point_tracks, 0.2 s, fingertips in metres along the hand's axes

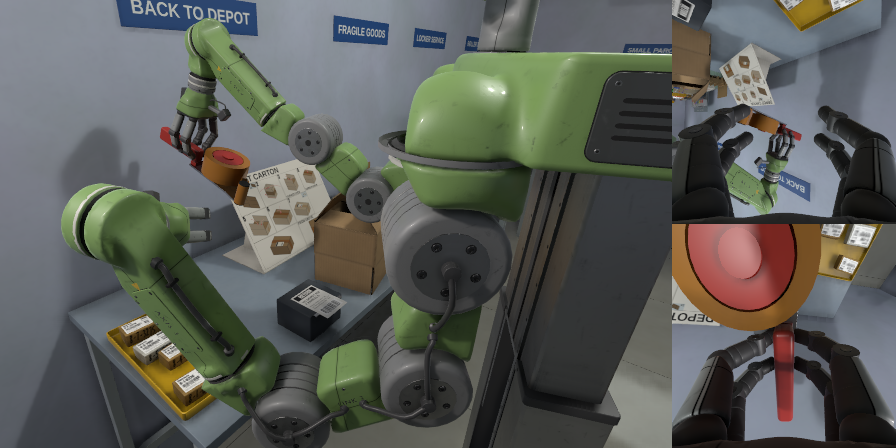R -352 -182 915, -32 82 48, -45 31 -83, 15, tips 18 -15 146, 18 16 147, -18 16 146, -18 -15 146. L -280 5 641, -20 2 98, -98 6 -20, 76, tips 19 46 147, 18 -46 147, -18 -46 147, -18 46 147. Base. Camera 614, 3 -91 -41
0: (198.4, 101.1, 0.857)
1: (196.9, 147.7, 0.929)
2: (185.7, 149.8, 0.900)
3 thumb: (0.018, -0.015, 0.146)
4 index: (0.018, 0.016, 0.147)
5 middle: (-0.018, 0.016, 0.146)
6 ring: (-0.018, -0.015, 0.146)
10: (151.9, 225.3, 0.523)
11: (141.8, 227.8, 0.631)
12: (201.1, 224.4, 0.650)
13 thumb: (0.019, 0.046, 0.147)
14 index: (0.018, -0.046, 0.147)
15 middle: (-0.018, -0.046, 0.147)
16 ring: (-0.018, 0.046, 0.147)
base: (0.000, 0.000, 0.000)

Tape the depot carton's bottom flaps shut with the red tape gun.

0: (198.1, 100.4, 0.856)
1: (194.6, 147.7, 0.922)
2: (188.1, 148.9, 0.905)
3 thumb: (0.018, 0.015, 0.130)
4 index: (0.018, -0.026, 0.121)
5 middle: (-0.018, -0.023, 0.121)
6 ring: (-0.018, 0.024, 0.121)
10: (151.7, 225.5, 0.522)
11: (141.6, 227.9, 0.630)
12: (200.9, 224.6, 0.649)
13 thumb: (0.019, 0.045, 0.147)
base: (-0.008, -0.010, -0.043)
